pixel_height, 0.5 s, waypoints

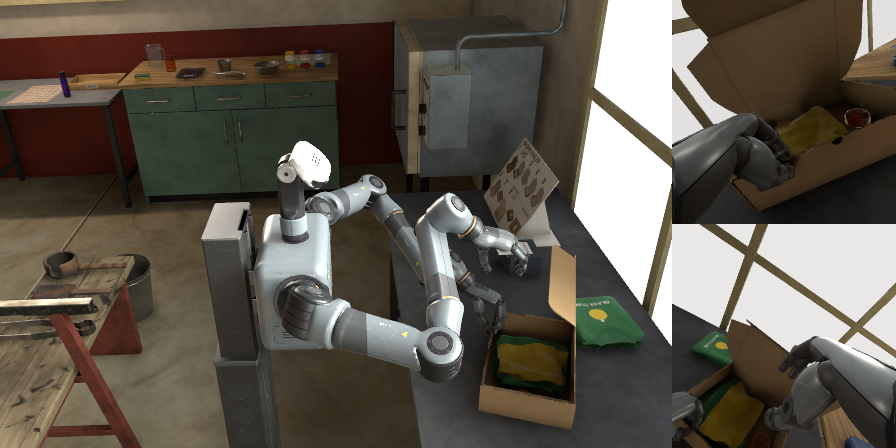R 380 852 1299, 23 97 8, 97 -21 -15, 55, tips 17 10 124, 27 82 125, 6 82 125, -16 82 121. L 398 1132 1403, 13 92 -37, -94 23 25, 0, tips 17 -37 124, 24 -53 123, 6 -52 125, -13 -52 122. Base. Camera 1210, -2 48 87, 100 4 0

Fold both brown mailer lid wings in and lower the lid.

R498274379520492500480t500511500i499490500m500490500r501491500 L482328078500489500500t501487496i500504499m500505497r500504499 B500500500
